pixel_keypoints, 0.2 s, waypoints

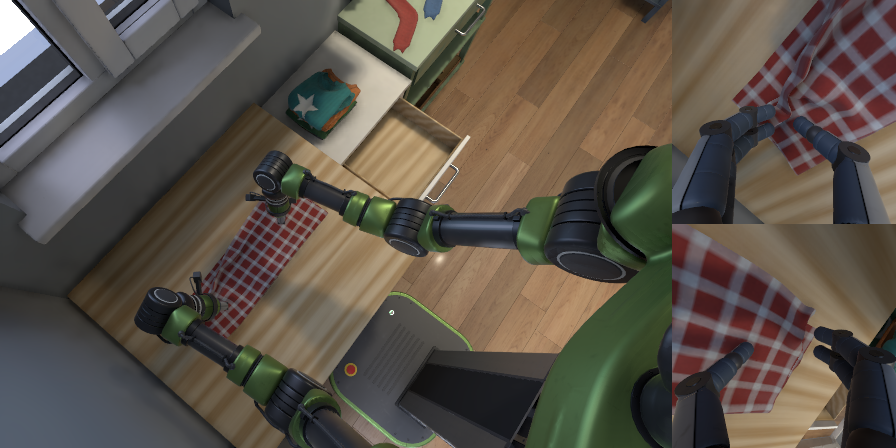R -152 -72 1190, -3 -9 100, 1 -100 -9, 67, tips 0 -43 145, 12 41 146, -12 41 147. L -340 219 1086, -18 19 96, 98 -4 20, 20, tips 0 19 145, 12 -18 147, -12 -17 147. Base. Camera 1918, 3 -28 -96

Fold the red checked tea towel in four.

R442465504447487504446438502t500498500i500500500m500500500 L364620510381622508363625509t500500500i500500500m500500500 B500500500
